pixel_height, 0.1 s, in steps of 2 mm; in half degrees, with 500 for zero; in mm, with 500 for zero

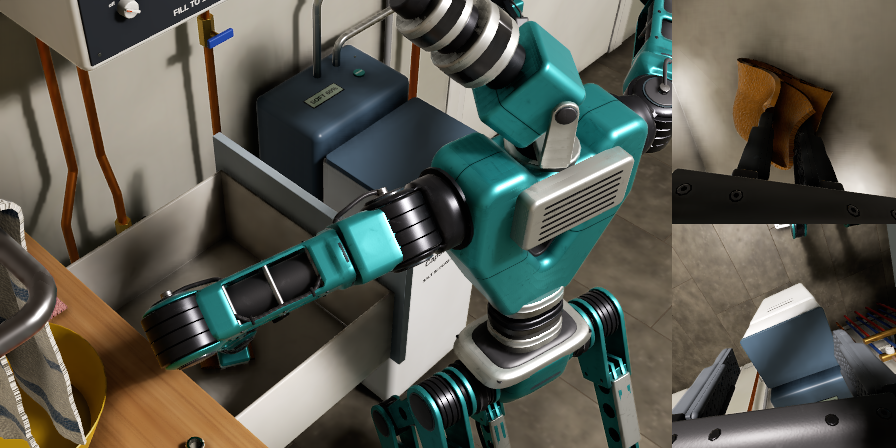R 263 1023 1413, 0 100 0, -84 0 -54, 94. L -185 1378 1075, -15 86 49, 24 51 -82, 24. Camera 2041, 0 71 71, 100 0 0

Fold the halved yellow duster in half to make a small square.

R484063509 L226348334493500498497
